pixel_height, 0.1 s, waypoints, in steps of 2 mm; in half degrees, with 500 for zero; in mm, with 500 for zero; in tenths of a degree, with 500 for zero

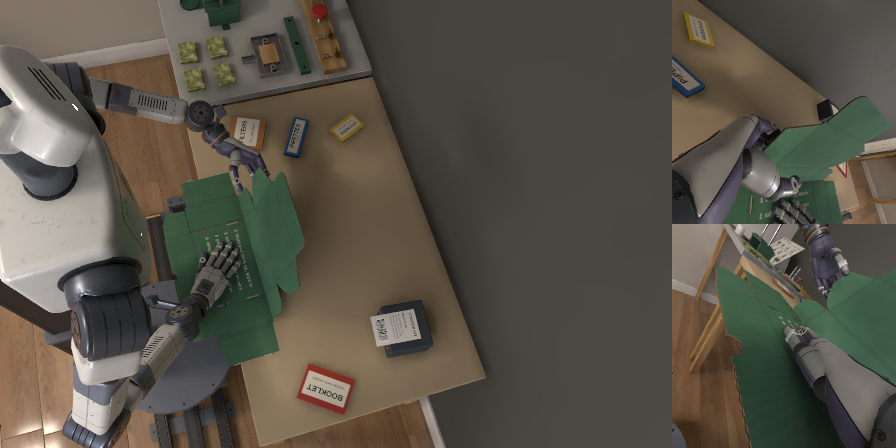R -216 1538 478, 13 94 32, 34 -34 88, 32, tips 55 104 75, 27 146 93, 4 157 98, -18 148 95, -40 123 85. L -117 1346 672, 20 24 -95, -88 -39 -28, 46, tips 15 -16 125, 21 -77 125, 4 -77 125, -13 -77 121, -27 -80 109. Base. Camera 2268, 7 92 39, 100 -8 0

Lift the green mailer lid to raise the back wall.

R214281359494500503486t500500500i499491510m500486515r500492509l500498502 L237188463516503477498t500500500i500500500m500502500r500500501l500500500 B500500500
